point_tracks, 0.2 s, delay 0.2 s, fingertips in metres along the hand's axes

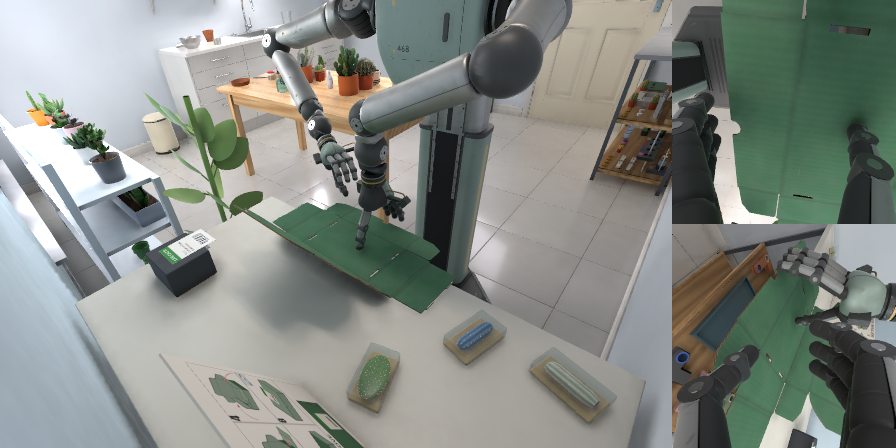R 28 -116 1033, 35 83 -43, 6 -48 -87, 50, tips 0 -34 145, 23 33 146, 0 33 146, -23 33 146. L 111 11 934, 14 76 63, -68 54 -50, 126, tips 0 74 146, 23 -74 146, 0 -74 147, -23 -74 147. Base. Camera 1386, -9 -81 -58
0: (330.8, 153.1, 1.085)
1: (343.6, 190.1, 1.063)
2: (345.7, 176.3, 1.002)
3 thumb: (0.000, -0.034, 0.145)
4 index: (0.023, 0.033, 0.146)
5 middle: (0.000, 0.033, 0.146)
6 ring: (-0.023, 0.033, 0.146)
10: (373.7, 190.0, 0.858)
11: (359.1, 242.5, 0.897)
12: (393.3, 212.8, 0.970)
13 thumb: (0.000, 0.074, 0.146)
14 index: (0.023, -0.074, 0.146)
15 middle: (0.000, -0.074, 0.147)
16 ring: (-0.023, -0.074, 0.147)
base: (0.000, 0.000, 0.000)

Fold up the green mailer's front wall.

0: (344.1, 170.1, 1.102)
1: (357.1, 206.8, 1.079)
2: (360.1, 193.9, 1.019)
3 thumb: (0.000, -0.035, 0.145)
4 index: (0.023, 0.033, 0.147)
5 middle: (0.000, 0.033, 0.147)
6 ring: (-0.023, 0.033, 0.147)
10: (373.7, 195.3, 0.864)
11: (363.3, 245.3, 0.914)
12: (394.5, 214.9, 0.974)
13 thumb: (0.000, 0.049, 0.152)
16 ring: (-0.023, -0.075, 0.146)
